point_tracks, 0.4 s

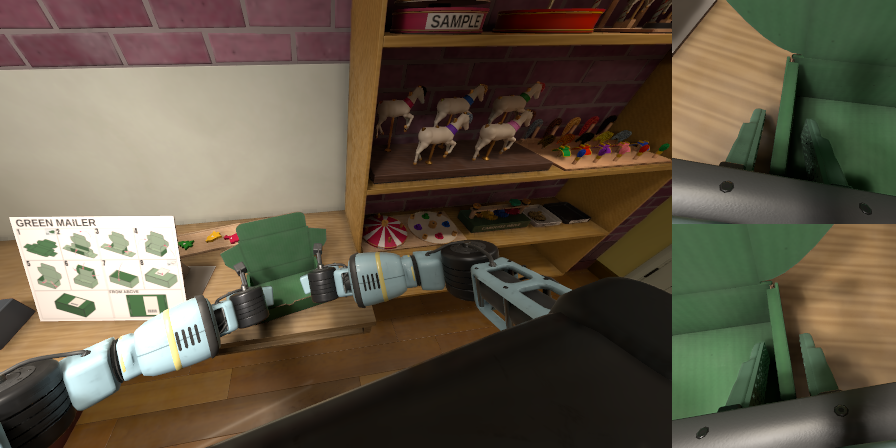R -55 163 734, -13 10 99, 93 -35 16, 31. L -256 212 681, -33 16 93, 94 -6 34, 36. Base. Camera 634, 0 -75 -66
0: (320.6, 277.9, 0.615)
1: (310.9, 275.8, 0.730)
2: (325.5, 269.9, 0.737)
10: (249.7, 298.8, 0.569)
11: (260.3, 291.2, 0.690)
12: (240.7, 294.3, 0.671)
base: (0.000, 0.000, 0.000)

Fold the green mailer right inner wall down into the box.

0: (321.0, 279.5, 0.621)
1: (311.1, 276.8, 0.736)
2: (327.1, 270.3, 0.744)
10: (252.3, 301.1, 0.577)
11: (261.9, 292.4, 0.698)
12: (242.5, 295.4, 0.678)
